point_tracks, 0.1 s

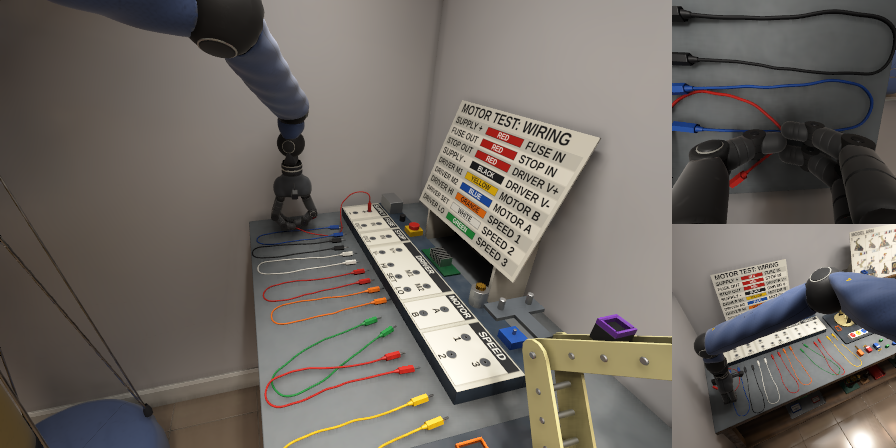R -131 7 1092, -2 88 48, -99 4 -13, 0, tips 0 -9 159, 15 6 160, -15 5 160. Base. Camera 538, 0 -88 -47
0: (291.8, 190.0, 1.034)
1: (296.4, 225.1, 1.093)
2: (290.0, 225.4, 1.091)
3: (0.000, -0.009, 0.159)
4: (0.015, 0.006, 0.160)
5: (-0.015, 0.005, 0.160)
base: (0.000, 0.000, 0.000)

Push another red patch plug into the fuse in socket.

0: (287.8, 196.2, 1.013)
1: (292.4, 231.7, 1.072)
2: (285.9, 232.3, 1.067)
3: (0.000, -0.004, 0.155)
4: (0.015, 0.000, 0.158)
5: (-0.015, 0.001, 0.157)
